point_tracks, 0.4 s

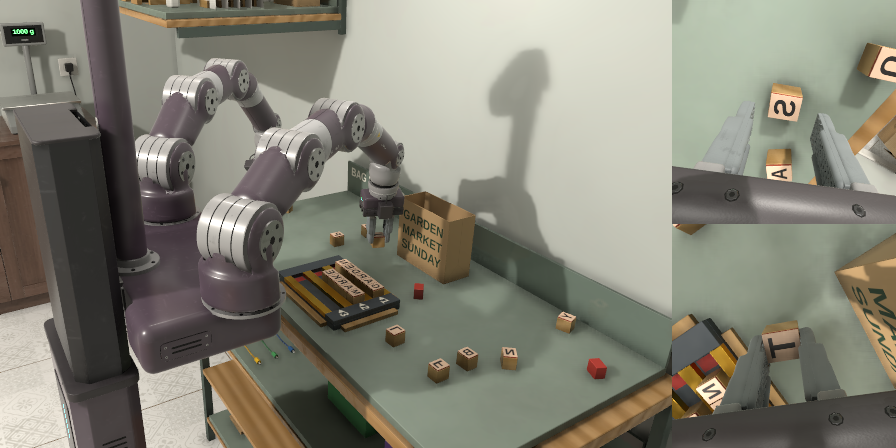R 102 29 1494, -4 83 56, 98 -6 17, 29. L -189 -64 1758, -1 92 39, -79 -25 56, 52. Base. Camera 1526, 2 -92 -40
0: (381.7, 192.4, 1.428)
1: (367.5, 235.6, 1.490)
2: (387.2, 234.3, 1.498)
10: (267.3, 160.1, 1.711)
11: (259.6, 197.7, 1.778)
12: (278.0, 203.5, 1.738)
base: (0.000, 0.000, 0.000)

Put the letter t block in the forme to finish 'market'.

0: (361.2, 187.4, 1.399)
1: (351.9, 235.0, 1.450)
2: (364.5, 230.1, 1.471)
10: (267.1, 160.1, 1.710)
11: (259.4, 197.6, 1.778)
12: (277.8, 203.5, 1.738)
